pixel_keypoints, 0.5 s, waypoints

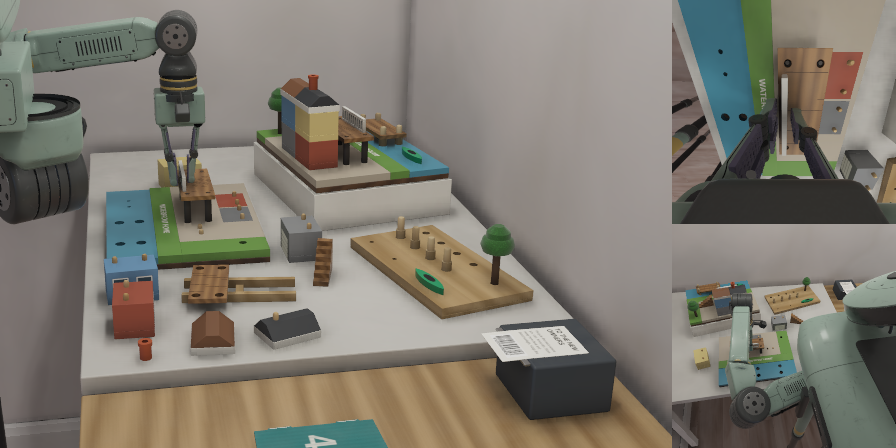R -272 -91 1775, -2 93 36, 98 -6 20, 17. Base. Camera 645, 2 -93 -36

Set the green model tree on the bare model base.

R345305495337405495358404495 B500500500
